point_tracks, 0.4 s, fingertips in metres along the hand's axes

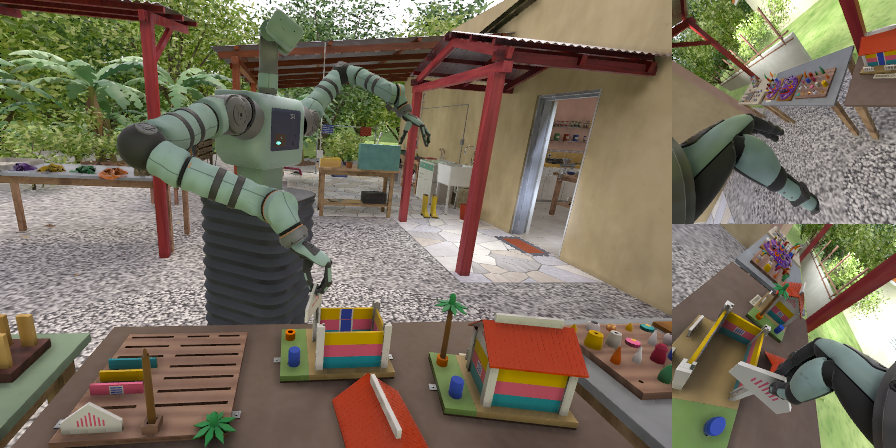R -46 144 782, -8 96 28, 95 16 -26, 2, tips 13 32 104, 18 46 105, 4 47 105. L 301 -315 1349, -6 96 28, -92 -16 35, 81, tips 13 10 103, 18 -89 104, 3 -90 105. Base. Camera 1280, 6 -96 -27
0: (318.3, 236.7, 0.749)
1: (310.1, 286.2, 0.785)
2: (319.2, 288.2, 0.779)
3 thumb: (0.013, 0.032, 0.104)
4 index: (0.018, 0.046, 0.105)
5 middle: (0.004, 0.047, 0.105)
10: (416.4, 109.5, 1.316)
11: (399.8, 141.0, 1.366)
12: (425.7, 142.9, 1.331)
13 thumb: (0.013, 0.010, 0.103)
14 index: (0.018, -0.089, 0.104)
15 middle: (0.003, -0.090, 0.105)
base: (0.000, 0.000, 0.000)

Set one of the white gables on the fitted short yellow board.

0: (360.2, 230.2, 0.782)
1: (351.0, 278.4, 0.816)
2: (359.5, 279.3, 0.815)
3 thumb: (0.015, 0.042, 0.101)
4 index: (0.017, 0.039, 0.102)
5 middle: (0.004, 0.043, 0.104)
10: (416.5, 109.6, 1.316)
11: (399.9, 141.0, 1.366)
12: (425.8, 143.0, 1.331)
